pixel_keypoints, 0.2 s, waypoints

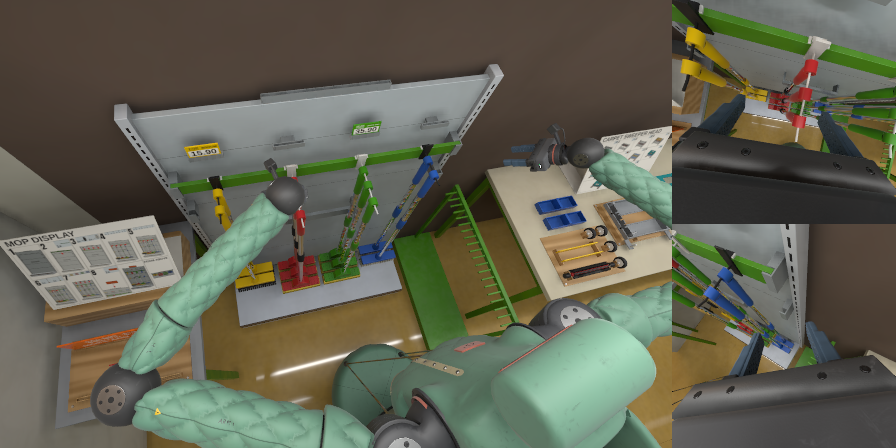R 598 -232 1140, -64 -12 76, 58 -72 38, 60. L -155 -76 964, -19 -6 98, 97 -18 18, 102. Base. Camera 1355, 9 -41 -91

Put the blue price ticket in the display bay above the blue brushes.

R713395500669408500678386500 L430481496451474497409484497 B500500500
